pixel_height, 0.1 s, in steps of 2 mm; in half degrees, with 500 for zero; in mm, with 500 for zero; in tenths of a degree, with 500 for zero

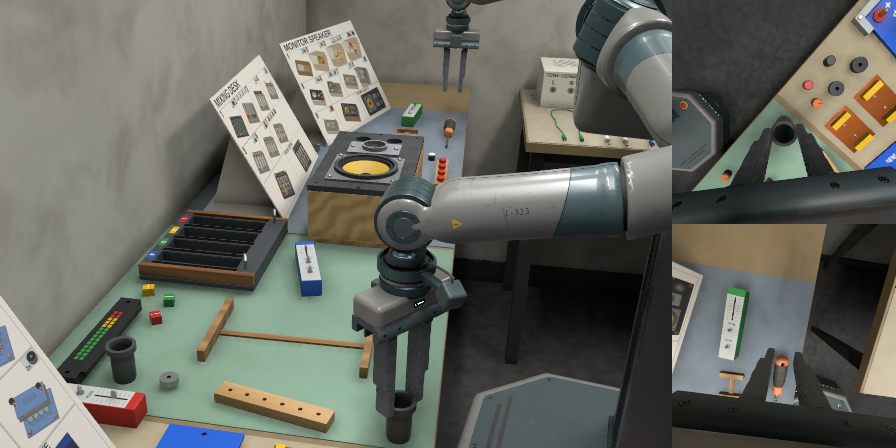R 348 557 2157, 0 100 0, 98 0 -19, 32. L 88 607 778, 0 100 0, -77 0 -64, 41. Base. Camera 1451, 0 42 91, 100 -1 0

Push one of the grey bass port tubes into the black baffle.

R452086447500500500499 L400372440500500500490 B500500500
